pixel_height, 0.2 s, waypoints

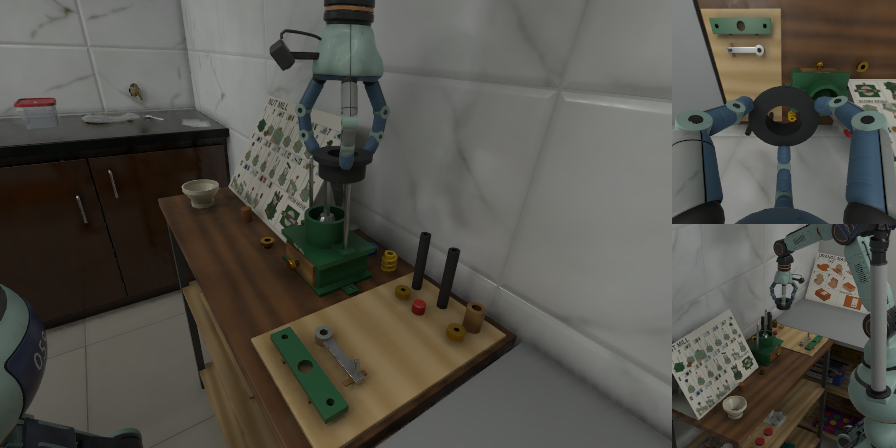R 15 122 471, 0 100 0, -7 0 100, 77, tips 0 -47 146, 40 24 146, -40 23 146. Base. Camera 394, 2 45 89, 100 -4 0

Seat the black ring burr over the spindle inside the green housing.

R336120301501500500485t500516497i481487495m520488495
